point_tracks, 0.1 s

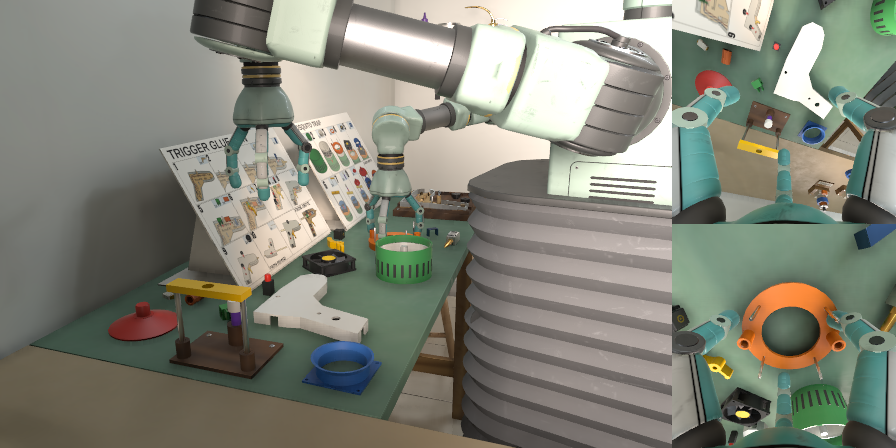R 124 20 1233, 3 96 28, 65 19 -74, 107, tips 0 -63 147, 53 30 147, -53 30 147. L -109 -66 862, 2 96 27, 85 -16 50, 109, tips 0 63 147, 54 -31 147, -54 -31 147. Base. Camera 385, -3 -96 -27
0: (389.6, 180.1, 1.200)
1: (370.3, 226.4, 1.280)
2: (410.5, 237.9, 1.186)
3: (0.000, -0.063, 0.147)
4: (0.053, 0.030, 0.147)
5: (-0.053, 0.030, 0.147)
10: (262.3, 104.6, 0.830)
11: (302.6, 176.9, 0.895)
12: (228.2, 186.7, 0.830)
13: (0.000, 0.063, 0.147)
14: (0.054, -0.031, 0.147)
15: (-0.054, -0.031, 0.147)
base: (0.000, 0.000, 0.000)

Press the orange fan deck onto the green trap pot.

0: (389.8, 180.3, 1.200)
1: (366.5, 225.4, 1.291)
2: (415.5, 239.4, 1.176)
3: (0.000, -0.076, 0.146)
4: (0.066, 0.038, 0.146)
5: (-0.066, 0.038, 0.146)
10: (262.3, 104.7, 0.831)
11: (302.7, 176.9, 0.895)
12: (228.0, 186.8, 0.830)
13: (0.000, 0.063, 0.146)
14: (0.055, -0.031, 0.147)
15: (-0.055, -0.031, 0.147)
base: (0.000, 0.000, 0.001)
